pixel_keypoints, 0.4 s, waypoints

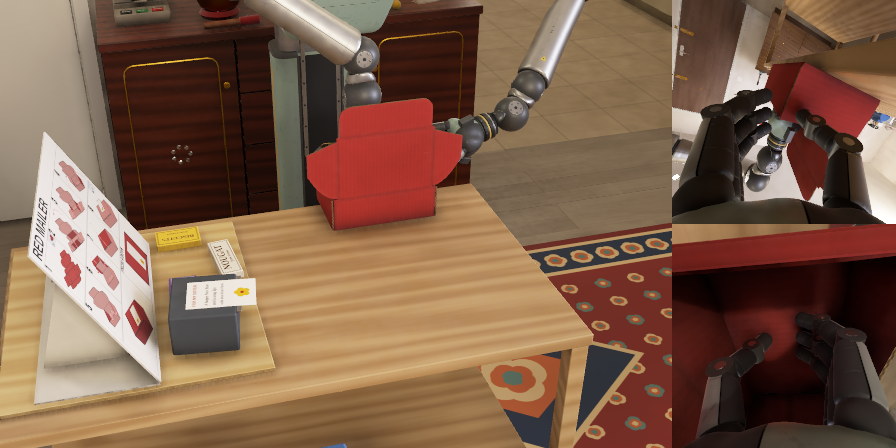R 56 -49 1871, 2 86 51, -25 -49 84, 27, tips 0 -23 145, 23 21 147, 0 22 147, -23 20 147. L 182 -143 1937, -88 43 -20, 46 68 -58, 27, tips 0 23 145, 23 -22 147, 0 -21 146, -23 -22 147. Base. Camera 934, -2 -86 -51

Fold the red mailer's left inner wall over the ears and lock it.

R524393503529478502522460505t500499500i500505502m500502501r500501500 L631365497587409501578388496t500499501i500500500m500500500r500499500 B500500500
